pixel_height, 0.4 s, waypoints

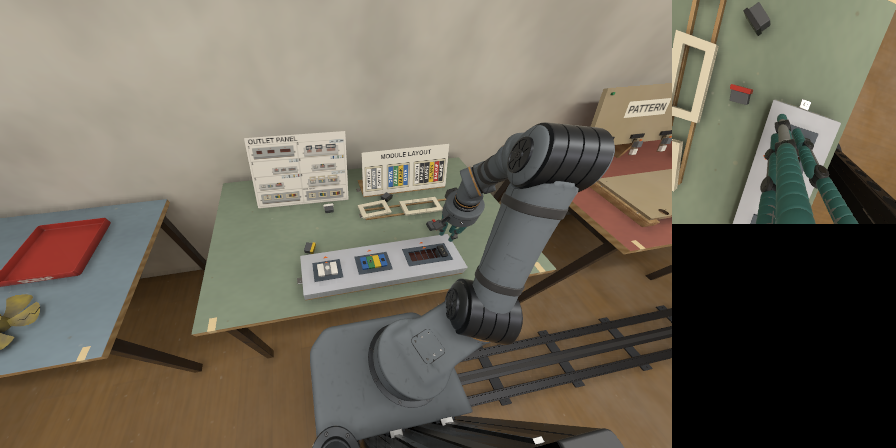R 407 654 480, 19 97 16, 94 -13 -32, 26. Base. Camera 761, 0 78 63, 100 0 0

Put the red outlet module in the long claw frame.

R444224107494425504543
